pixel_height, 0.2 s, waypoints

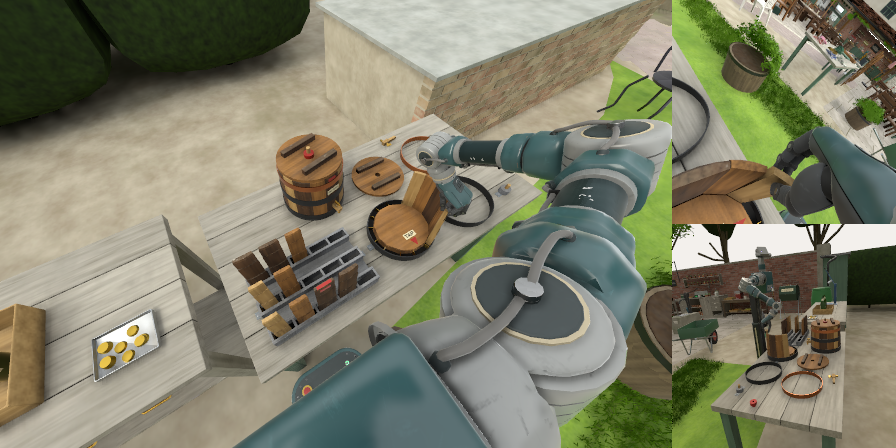R 349 616 437, 0 100 -2, 84 -1 -54, 8, tips 16 35 124, 24 57 125, 8 57 125, -10 43 56, -22 42 51. Base. Head -31 58. Camera 836, 0 85 53, 100 0 0

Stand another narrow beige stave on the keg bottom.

R446212205500500500492t502523491i497488495m498488494r500500500l500500500 B500500500
